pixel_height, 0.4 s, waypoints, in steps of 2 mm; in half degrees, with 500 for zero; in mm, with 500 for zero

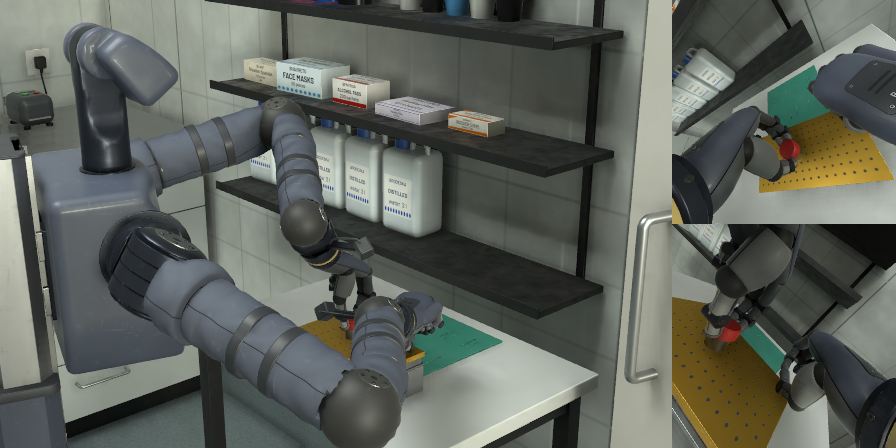R 117 710 1451, 21 87 45, 36 -50 79, 0, tips 17 40 105, 19 52 107, 7 44 68, -10 41 61, -21 40 55. L 16 682 1481, 0 100 0, -60 0 -80, 24, tips 15 -24 124, 23 -64 125, 6 -62 126, -10 -40 62, -21 -39 56. Camera 1589, -1 33 94, 100 2 0

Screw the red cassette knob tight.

R414340438500500500500t501500500i501498500m500500500r500500500l500500501 L353317453500591500485t500483496i499507498m500507498r500500496l500500497
